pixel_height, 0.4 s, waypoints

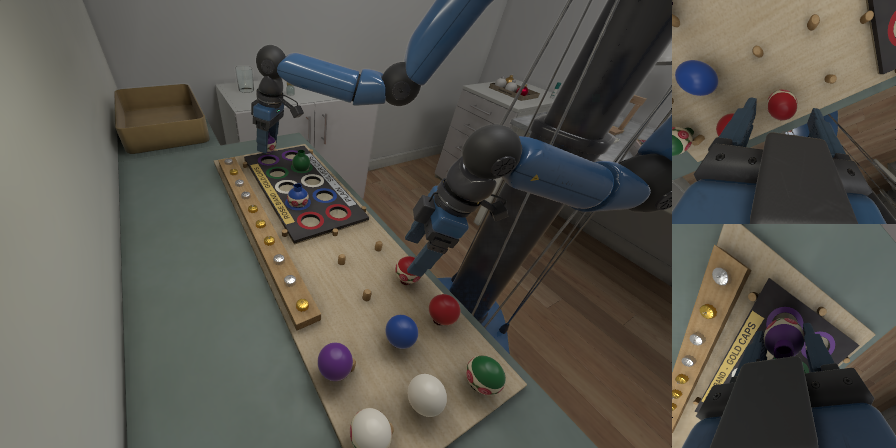R -174 431 829, -14 99 4, 29 1 96, 53. L 179 412 396, -24 97 3, 12 0 99, 75. Base. Camera 511, 4 66 75, 100 -7 0

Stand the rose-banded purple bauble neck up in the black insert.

R267146069500500500494 L413255089500500500500 B500500500
